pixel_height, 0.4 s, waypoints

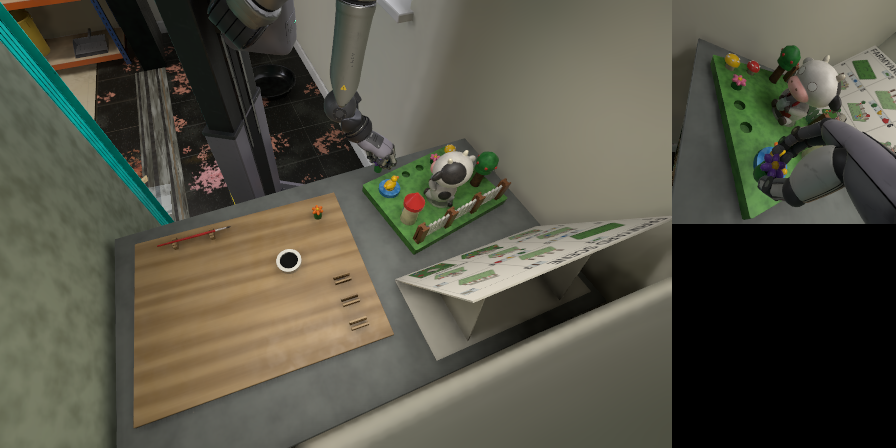R 119 599 575, 7 99 15, 92 0 -40, 24, tips 13 20 105, 20 57 105, 5 57 104, -8 36 47. Base. Camera 702, 1 84 54, 100 -1 0

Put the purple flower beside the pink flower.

R415152096500500500485t501511498i499494499m500496498r500500500 B500500500
